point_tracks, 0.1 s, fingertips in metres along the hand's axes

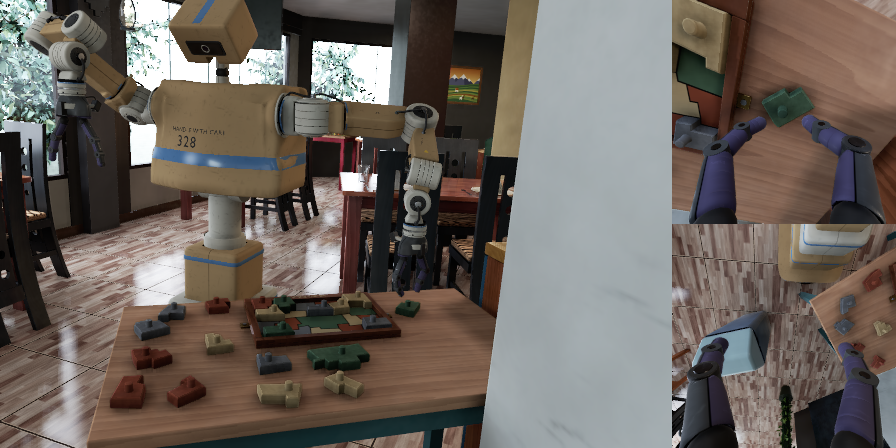R -628 -159 1255, -5 97 24, 94 12 -30, 126, tips 0 -74 146, 0 74 147. L 193 171 1362, -5 97 23, 80 -10 60, 42, tips 0 29 146, 0 -29 147. Base. Camera 1261, 5 -97 -23
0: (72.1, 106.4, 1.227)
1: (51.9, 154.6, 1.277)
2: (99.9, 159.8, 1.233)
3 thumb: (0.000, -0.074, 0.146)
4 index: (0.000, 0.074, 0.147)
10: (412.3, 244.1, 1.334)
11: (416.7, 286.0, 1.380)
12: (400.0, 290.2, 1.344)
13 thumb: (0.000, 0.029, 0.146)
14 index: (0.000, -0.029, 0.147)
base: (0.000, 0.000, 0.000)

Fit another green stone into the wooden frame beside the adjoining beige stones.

0: (72.1, 106.4, 1.227)
1: (51.9, 154.7, 1.278)
2: (99.9, 159.8, 1.233)
10: (411.9, 246.6, 1.334)
11: (415.4, 288.6, 1.379)
12: (400.6, 292.4, 1.346)
13 thumb: (0.000, 0.025, 0.146)
14 index: (0.000, -0.024, 0.147)
